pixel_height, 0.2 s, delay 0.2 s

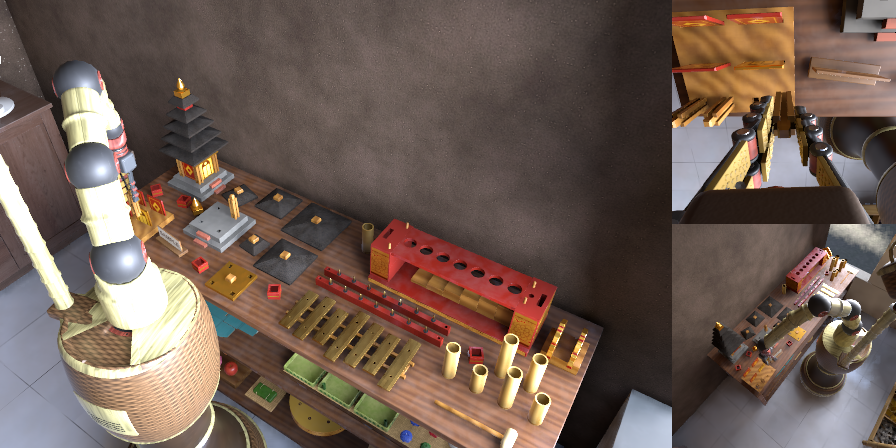R -723 1224 1516, -1 100 0, 85 1 -53, 21. Base. Camera 1422, -1 67 74, 100 2 0

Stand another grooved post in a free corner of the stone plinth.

R159193207500502499491
